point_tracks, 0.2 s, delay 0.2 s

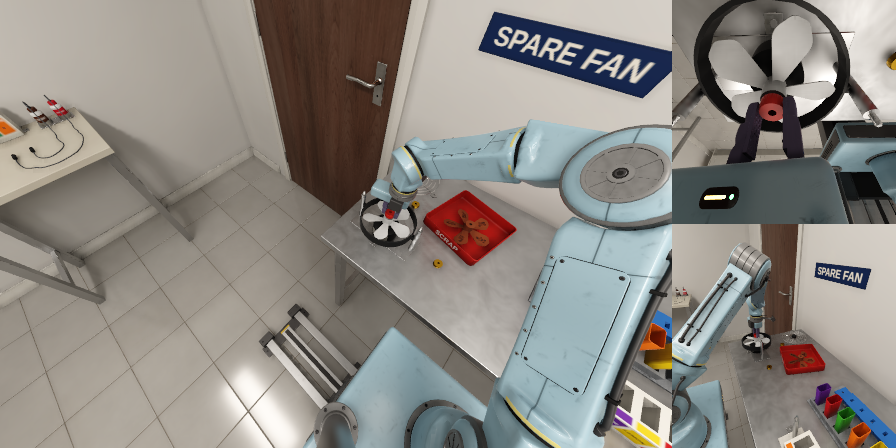R 168 -30 689, -1 56 83, 85 43 -28, 25. Camera 661, 0 -56 -83
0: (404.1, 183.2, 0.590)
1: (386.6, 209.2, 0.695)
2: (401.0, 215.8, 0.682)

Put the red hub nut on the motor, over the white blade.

0: (401.0, 185.1, 0.589)
1: (390.0, 211.5, 0.693)
2: (392.0, 217.1, 0.682)
